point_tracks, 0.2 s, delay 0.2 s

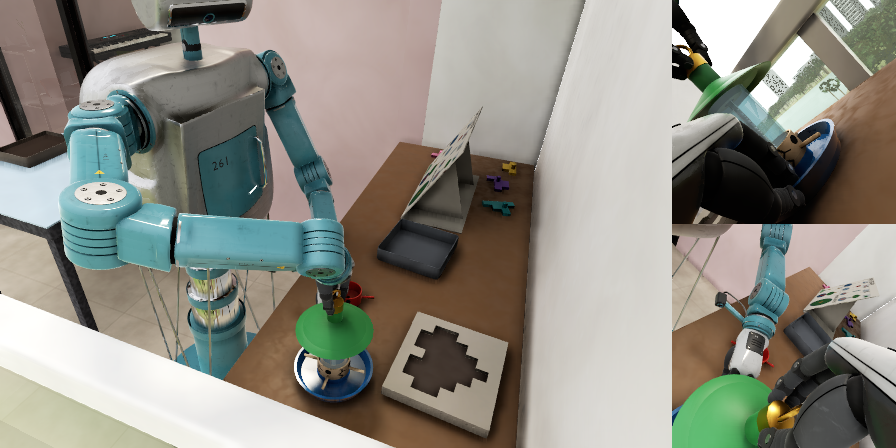R -4 141 805, -2 84 55, 33 -51 79, 22, tips 15 30 124, 24 65 125, 6 68 126. L -17 246 967, 3 100 6, -11 -5 99, 0, tips 17 -42 123, 21 -56 125, 7 -55 125. Base. Camera 757, 3 -84 -55
0: (333.5, 247.4, 0.739)
1: (328.6, 308.7, 0.788)
2: (336.3, 293.6, 0.821)
3: (0.015, 0.030, 0.124)
4: (0.024, 0.065, 0.125)
5: (0.006, 0.068, 0.126)
10: (325.6, 281.5, 0.960)
11: (326.8, 334.7, 0.977)
12: (327.7, 337.6, 0.957)
13: (0.017, -0.042, 0.123)
14: (0.021, -0.056, 0.125)
15: (0.007, -0.055, 0.125)
base: (0.000, 0.000, 0.000)

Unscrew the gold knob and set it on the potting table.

0: (334.0, 248.3, 0.738)
1: (336.0, 306.4, 0.794)
2: (329.1, 297.3, 0.814)
3: (0.016, 0.047, 0.119)
4: (0.022, 0.056, 0.123)
5: (0.006, 0.054, 0.120)
10: (325.6, 281.4, 0.960)
11: (326.7, 334.6, 0.977)
12: (327.5, 337.4, 0.958)
13: (0.022, -0.085, 0.094)
14: (0.018, -0.023, 0.106)
15: (0.005, -0.040, 0.116)
